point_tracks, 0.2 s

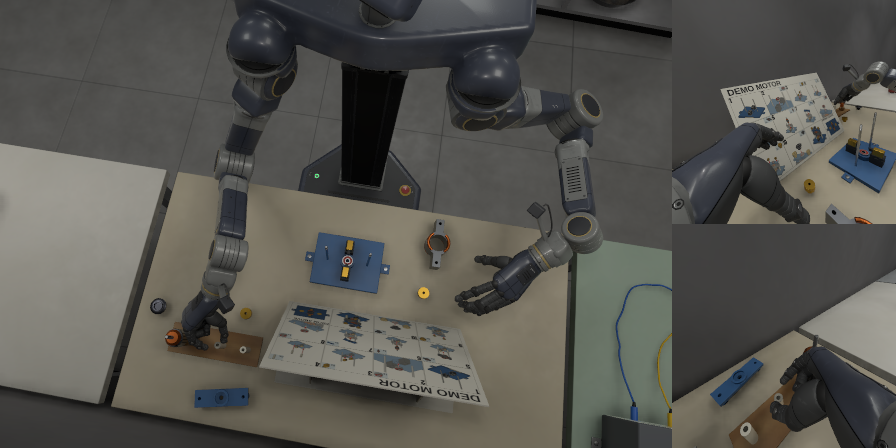R -275 264 1033, 22 77 60, -94 33 -9, 16, tips 15 25 124, 15 68 126, 6 44 74, -10 40 66, -21 39 60. L 292 120 1000, -62 16 77, 49 -69 54, 96, tips 15 12 123, 21 -106 124, 4 -106 125, -13 -107 122, -28 -104 102. Base. Camera 2010, -1 -27 -96
0: (190.7, 305.5, 0.961)
1: (220.0, 338.2, 1.035)
2: (204.7, 343.9, 1.032)
3: (0.015, 0.025, 0.124)
4: (0.015, 0.068, 0.126)
5: (0.006, 0.044, 0.074)
6: (-0.010, 0.040, 0.066)
7: (-0.021, 0.039, 0.060)
10: (521.1, 273.9, 0.908)
11: (478.3, 258.6, 1.031)
12: (460.6, 299.1, 0.969)
13: (0.015, 0.012, 0.123)
14: (0.021, -0.106, 0.124)
15: (0.004, -0.106, 0.125)
16: (-0.013, -0.107, 0.122)
17: (-0.028, -0.104, 0.102)
base: (0.000, 0.000, 0.000)

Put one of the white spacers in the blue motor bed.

0: (191.5, 306.3, 0.965)
1: (220.7, 338.8, 1.039)
2: (205.4, 344.4, 1.036)
3: (0.016, 0.025, 0.125)
4: (0.015, 0.069, 0.126)
5: (0.006, 0.044, 0.075)
7: (-0.021, 0.039, 0.059)
10: (521.1, 273.9, 0.908)
11: (478.2, 258.6, 1.031)
12: (460.6, 299.1, 0.969)
